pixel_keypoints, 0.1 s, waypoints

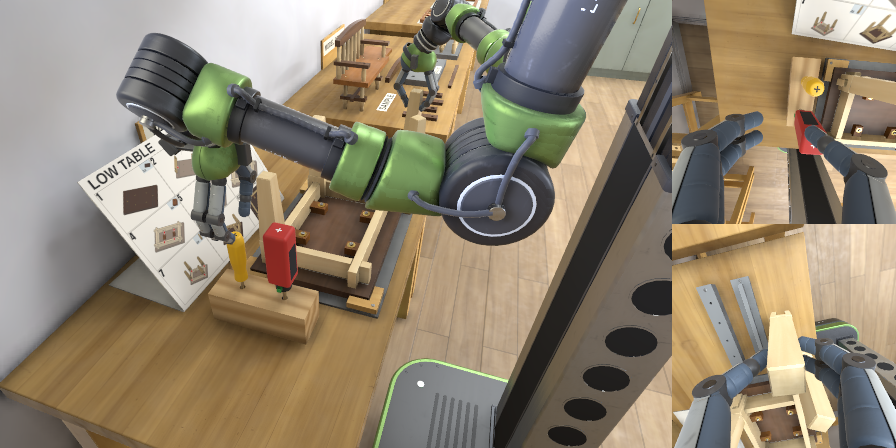R 211 -325 1152, 3 80 60, 90 24 -36, 26, tips 0 -21 145, 12 22 146, -12 22 147. L -151 -6 628, 0 79 61, 33 -57 75, 45, tips 0 32 145, 12 -31 147, -12 -31 147. Base. Camera 1413, 0 -79 -61

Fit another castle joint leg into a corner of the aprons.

R566237450556309449568311457t500518493i500484495m500484495 L384383499408473502384514497t500499500i500500500m500500500 B499500500
